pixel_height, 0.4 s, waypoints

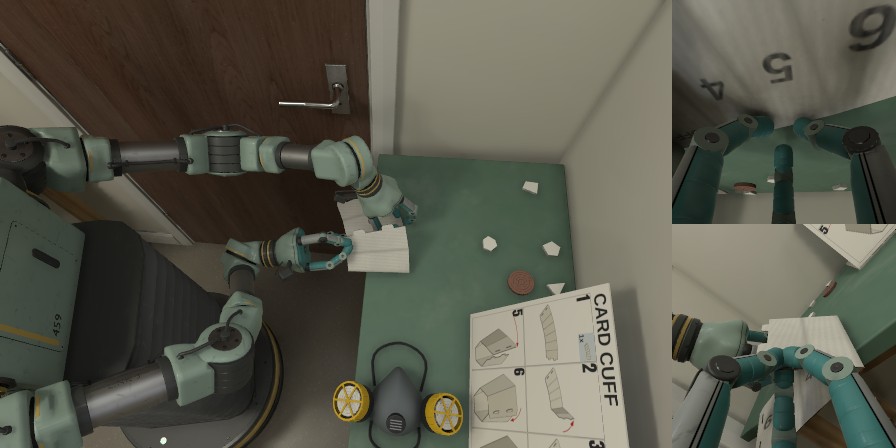R -58 869 361, 99 -14 3, 14 99 -10, 0, tips 0 -6 145, 5 2 145, -7 4 146. L 58 907 431, 42 90 -9, -26 21 94, 21, tips 0 18 146, 16 -9 147, -16 -10 146. Base. Camera 927, -8 90 42, 100 9 0

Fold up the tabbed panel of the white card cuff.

R346243057496500500540t500527480i467483467m535480466 L398219017500500500504t500505502i500500500m500500500 B500500500
